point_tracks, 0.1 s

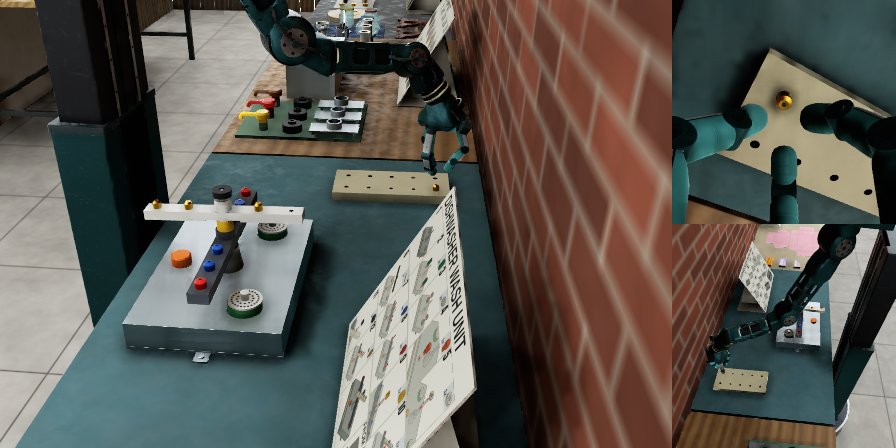R 222 -128 1504, 0 87 49, -99 -5 10, 26, tips 0 -21 152, 19 11 152, -18 11 152. Base. Camera 1504, 0 -87 -49
0: (440.8, 112.3, 1.446)
1: (447.4, 165.0, 1.502)
2: (426.2, 164.1, 1.507)
3: (0.000, -0.021, 0.152)
4: (0.019, 0.011, 0.152)
5: (-0.018, 0.011, 0.152)
base: (0.000, 0.000, 0.000)

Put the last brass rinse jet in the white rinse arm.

0: (439.9, 124.2, 1.459)
1: (446.5, 176.0, 1.516)
2: (425.4, 175.1, 1.520)
5: (-0.018, 0.010, 0.153)
